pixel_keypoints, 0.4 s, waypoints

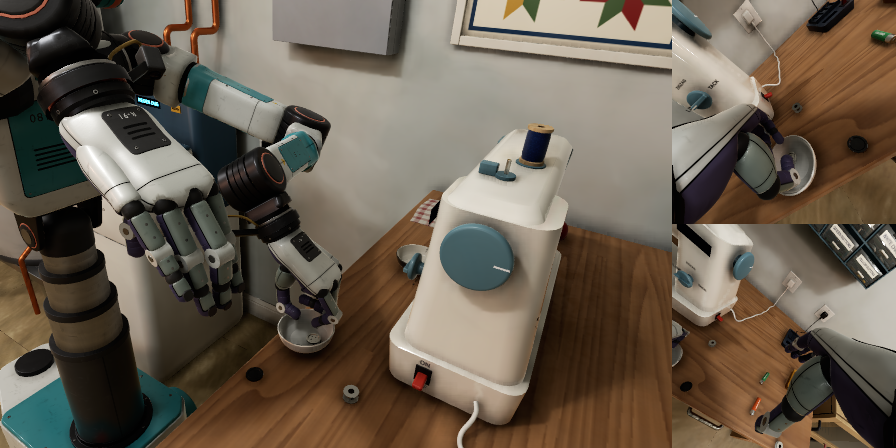R -134 35 380, -6 88 46, 86 28 -42, 93, tips 15 -10 122, 21 103 119, 4 105 123, -13 105 119, -28 101 98. L -43 144 637, -6 89 46, -87 -27 41, 5, tips 18 -30 104, 18 -65 105, 6 -36 84, -8 -30 75, -18 -31 68. Camera 470, 6 -88 -46

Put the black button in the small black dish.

R329356499 L434564433427663448441684429t499506500i499494500m500500502r500499503l500499503
